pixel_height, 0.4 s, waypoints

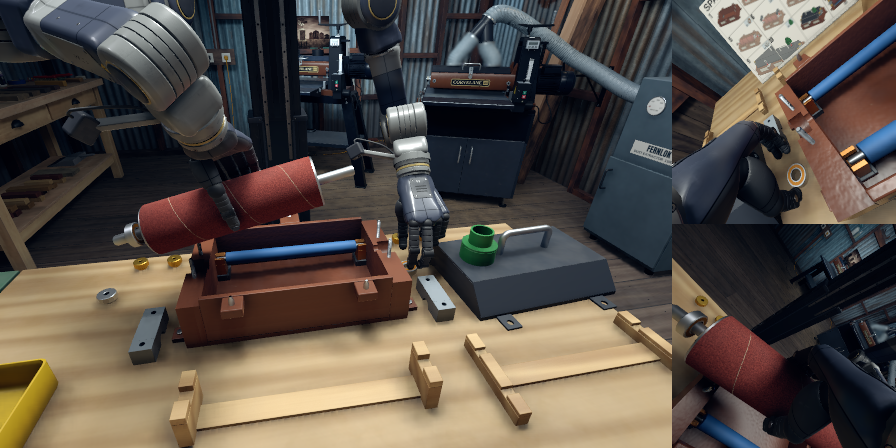R -148 228 460, 24 97 4, -21 1 98, 66, tips 16 9 125, 21 90 127, 5 89 125, -11 90 121, -28 99 105. L 134 356 537, 0 100 0, -18 0 98, 47, tips 15 -16 124, 24 -77 125, 6 -78 125, -10 -40 66, -22 -39 60. Base. Camera 397, 0 48 88, 100 0 0

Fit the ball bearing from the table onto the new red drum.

R233205173500500500485t501550484i499479499m500479496r500490500l500500500 L407263014500499500467t500487500i500514500m500514500r500500500l500500500
